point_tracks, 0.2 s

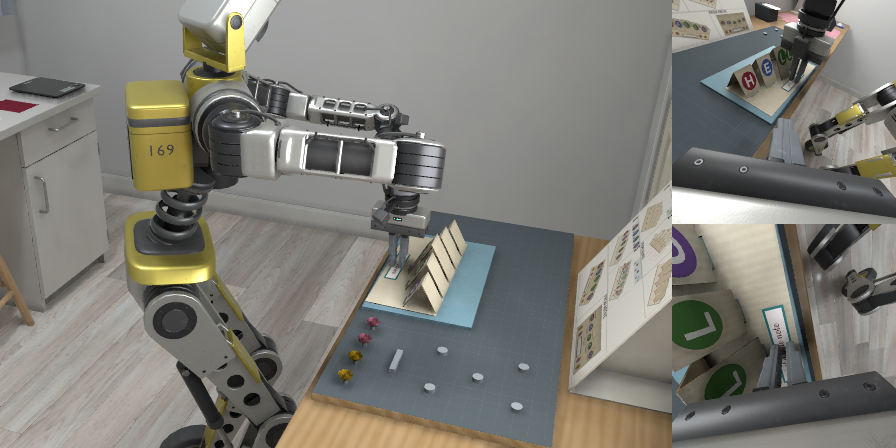R 127 76 1621, -3 90 44, -94 -17 29, 8. L 136 -87 1798, 5 81 -58, -100 0 -8, 0. Base. Camera 817, 3 -90 -44
0: (400.4, 207.2, 1.569)
1: (403.1, 261.1, 1.617)
2: (389.9, 258.5, 1.625)
10: (389.2, 145.8, 1.868)
11: (389.8, 185.1, 1.797)
12: (398.4, 185.2, 1.799)
base: (0.000, 0.000, 0.000)

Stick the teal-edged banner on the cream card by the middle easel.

0: (400.5, 206.9, 1.569)
1: (403.3, 260.9, 1.617)
2: (389.7, 258.3, 1.625)
10: (389.4, 146.0, 1.868)
11: (389.9, 185.4, 1.797)
12: (398.5, 185.4, 1.799)
